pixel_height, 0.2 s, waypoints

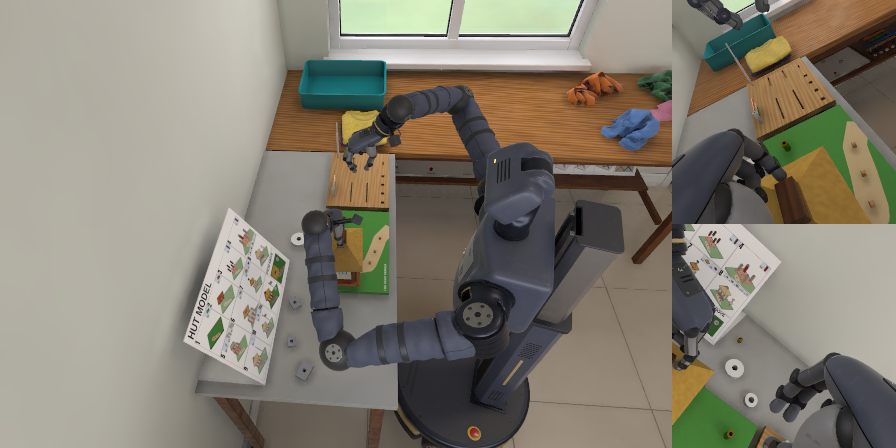R 42 874 948, 0 100 1, -100 0 3, 21, tips 15 29 124, 24 64 125, 6 65 125, -10 40 66, -21 39 60. L -19 1005 790, 22 97 2, -3 3 -100, 31, tips 14 -15 124, 14 -79 125, 6 -44 67, -10 -41 59, -22 -40 53. Base. Camera 1187, -3 77 64, 100 4 0

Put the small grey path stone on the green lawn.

R360166313500500500499t500500500m500500500l500500499 L341234183500500500501t500501500i501500500m500501505r500500504l501501504
